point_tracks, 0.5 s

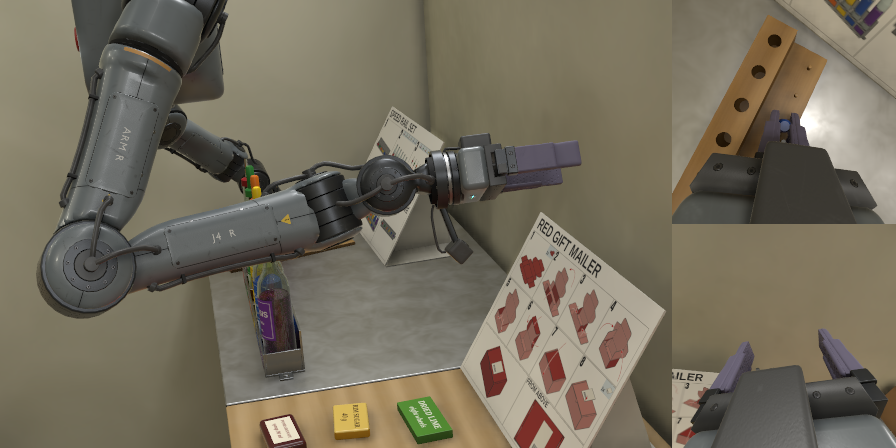R 265 -71 1152, 99 -13 0, -2 -16 -99, 94. L -85 34 2269, 49 65 58, 64 19 -75, 15. Base. Camera 788, -9 -94 -32
0: (458.1, 176.2, 1.153)
1: (549.2, 173.4, 1.209)
2: (568.8, 152.3, 1.096)
10: (271.9, 203.5, 2.199)
11: (303.3, 239.2, 2.256)
12: (294.2, 236.1, 2.282)
base: (0.000, 0.000, 0.000)

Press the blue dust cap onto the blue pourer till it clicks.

10: (268.6, 165.4, 2.161)
11: (298.9, 202.5, 2.221)
12: (293.8, 200.9, 2.237)
